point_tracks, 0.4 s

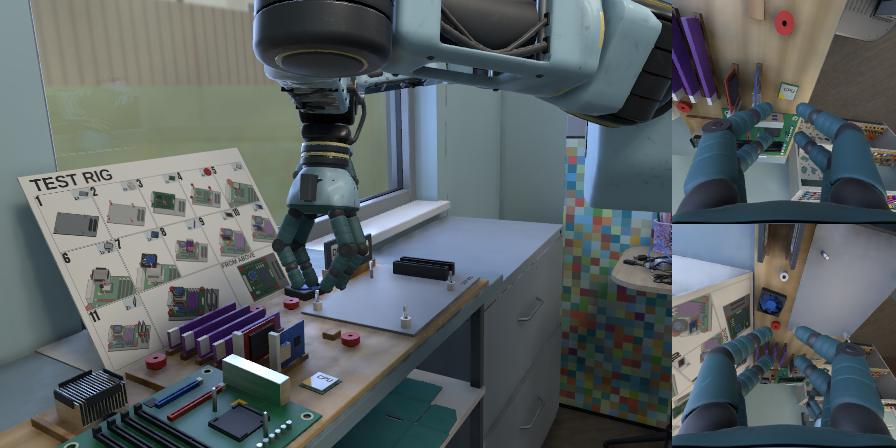R -21 -44 969, -9 99 -14, 92 3 -38, 23, tips 19 -19 131, 19 19 131, -19 19 131, -19 -19 131. L -20 66 666, -5 100 -1, 91 4 -42, 23, tips 18 20 131, 19 -19 131, -19 -19 131, -19 19 131. Base. Camera 342, -5 -97 -22
0: (328.9, 133.2, 0.986)
1: (312.1, 198.2, 0.977)
2: (334.1, 198.4, 0.961)
3: (0.019, -0.019, 0.131)
4: (0.019, 0.019, 0.131)
5: (-0.019, 0.019, 0.131)
6: (-0.019, -0.019, 0.131)
10: (323.2, 178.9, 0.666)
11: (334.5, 278.5, 0.657)
12: (302.9, 275.5, 0.675)
13: (0.018, 0.020, 0.131)
14: (0.019, -0.019, 0.131)
15: (-0.019, -0.019, 0.131)
16: (-0.019, 0.019, 0.131)
base: (0.000, 0.000, 0.000)

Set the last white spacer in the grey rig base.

0: (332.1, 188.3, 1.007)
1: (315.4, 252.3, 0.999)
2: (337.0, 253.5, 0.983)
4: (0.019, 0.020, 0.131)
5: (-0.019, 0.020, 0.131)
6: (-0.019, -0.020, 0.131)
10: (322.9, 179.2, 0.666)
11: (334.2, 278.8, 0.656)
12: (302.6, 275.9, 0.674)
